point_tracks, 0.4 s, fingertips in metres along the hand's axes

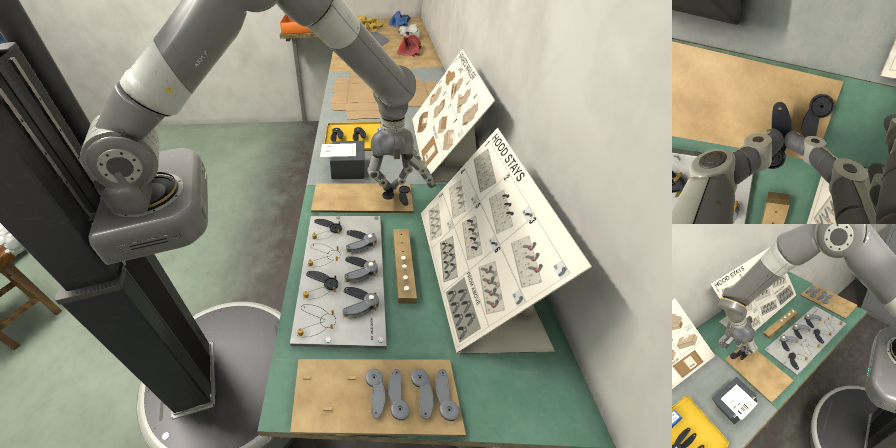R 159 -120 1017, 8 72 68, 99 -12 1, 0, tips 0 -13 176, 30 111 168, 0 11 178, -30 110 168. Base. Camera 1485, -6 -73 -68
0: (391.0, 145.2, 0.935)
1: (386.3, 181.9, 1.017)
2: (393.3, 181.1, 1.017)
3 thumb: (0.000, -0.013, 0.176)
4 index: (0.030, 0.111, 0.168)
5 middle: (0.000, 0.011, 0.178)
6 ring: (-0.030, 0.110, 0.168)
base: (0.000, 0.000, 0.000)

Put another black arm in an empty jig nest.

0: (368.2, 151.9, 0.869)
1: (365.6, 191.1, 0.949)
2: (372.1, 188.7, 0.954)
3 thumb: (0.000, -0.011, 0.175)
5 middle: (0.000, 0.007, 0.177)
